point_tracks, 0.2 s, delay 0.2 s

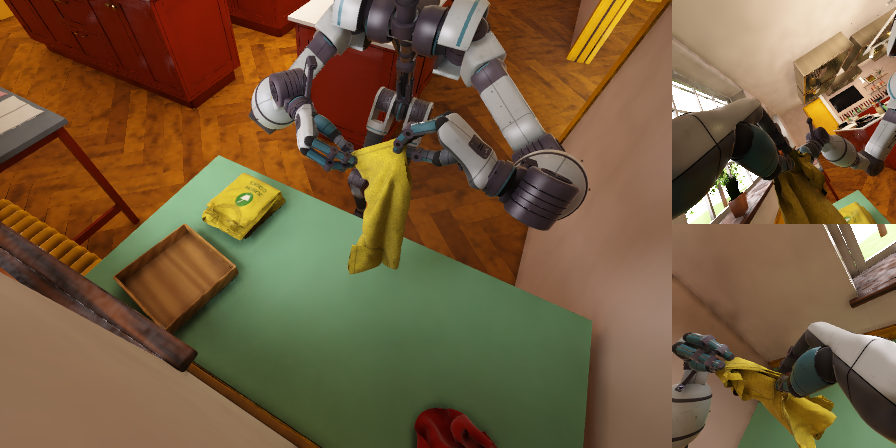R 33 -154 735, 86 51 5, -40 74 -54, 0, tips 22 49 154, 29 68 156, 6 61 155. L 142 -156 637, -70 -6 72, 45 74 50, 0, tips 23 -43 154, 30 -65 155, 5 -63 155. Base. Camera 974, 2 -58 -82
0: (304.2, 128.7, 0.729)
1: (350.8, 153.5, 0.741)
2: (347.5, 158.9, 0.730)
3: (0.022, 0.049, 0.154)
4: (0.029, 0.068, 0.156)
5: (0.006, 0.061, 0.155)
10: (465.3, 136.9, 0.552)
11: (407.6, 149.2, 0.643)
12: (404.2, 140.5, 0.632)
13: (0.023, -0.043, 0.154)
14: (0.030, -0.065, 0.155)
15: (0.005, -0.063, 0.155)
base: (0.000, 0.000, 0.000)

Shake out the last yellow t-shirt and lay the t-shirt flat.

0: (301.3, 113.7, 0.699)
1: (346.3, 145.0, 0.727)
2: (342.9, 150.4, 0.716)
3: (0.025, 0.078, 0.143)
4: (0.029, 0.050, 0.148)
5: (0.007, 0.053, 0.150)
10: (465.6, 136.7, 0.551)
11: (407.9, 149.1, 0.642)
12: (404.5, 140.4, 0.632)
13: (0.024, -0.065, 0.146)
14: (0.029, -0.050, 0.149)
15: (0.007, -0.056, 0.151)
